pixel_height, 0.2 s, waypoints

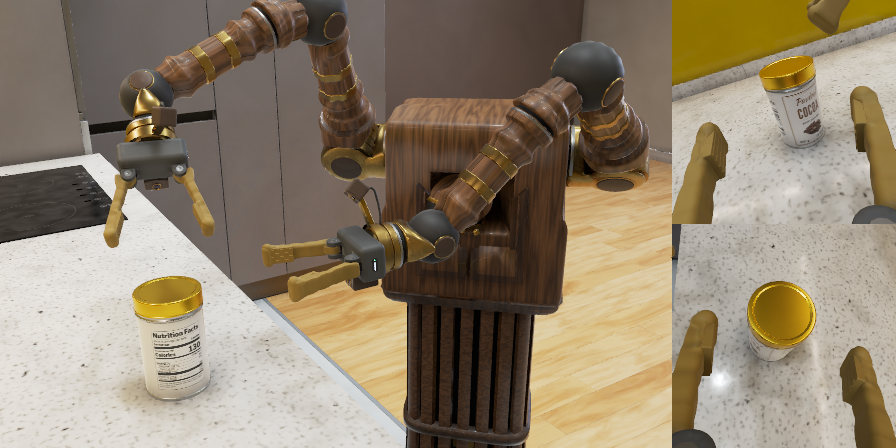R -226 284 788, 18 68 -71, -97 0 -24, 100. L -75 339 779, -93 5 -36, -36 0 93, 100. Camera 467, -1 34 94, 100 3 0

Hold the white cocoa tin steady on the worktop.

R159229184499500500500 L284285107500501499500
